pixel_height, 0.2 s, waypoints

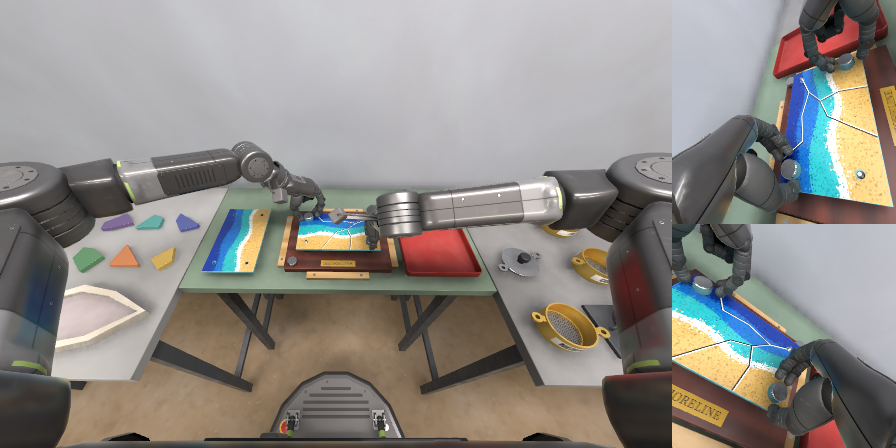R 92 459 357, -1 100 0, 5 0 100, 32, tips 15 23 125, 24 70 125, 6 70 126, -10 40 66, -22 39 59. L -78 457 443, -1 100 0, -86 -1 -50, 31, tips 15 -24 124, 24 -70 125, 6 -70 125, -10 -40 66, -21 -39 59. Base. Head 0 46. Camera 526, 0 75 66, 100 0 0

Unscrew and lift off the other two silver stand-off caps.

R370238066500543499501t500500500i500500501m500500500r500500499l500500500 L307214067500543500499t499500500i500501500m500500500r500500500l500500500 B501500500
